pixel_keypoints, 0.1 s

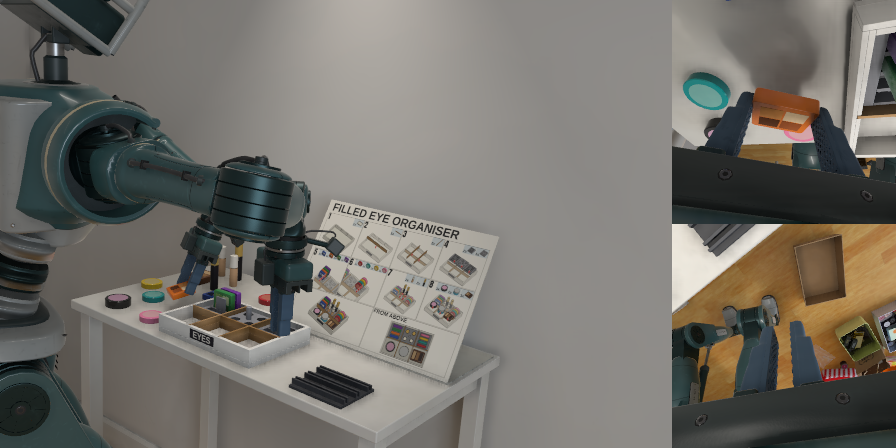R -90 165 1223, -7 97 23, 52 23 -82, 13. L -337 137 1705, -39 92 6, 45 24 -86, 53. Base. Camera 604, 7 -97 -23

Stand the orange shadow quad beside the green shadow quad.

R448544500 L364497480360582490350568486
